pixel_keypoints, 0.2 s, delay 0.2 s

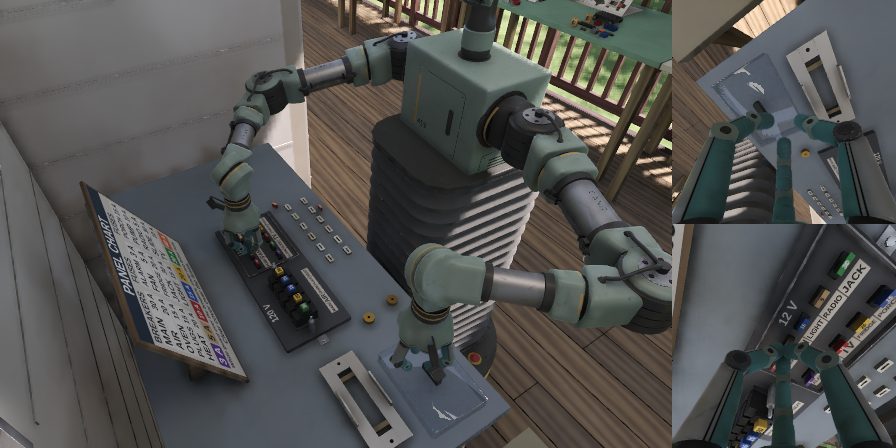R -227 61 1162, 1 72 69, 85 -37 37, 0, tips 0 -8 147, 6 4 146, -7 3 146. L 148 243 816, 0 72 69, -85 37 -38, 27, tips 0 22 147, 19 -11 147, -19 -11 147. Base. Camera 901, -1 -72 -69

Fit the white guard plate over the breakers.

R404478495t500504497i496498498m503497498 L585646503568710504585693501t500500500i500500500m500500500 B500500500
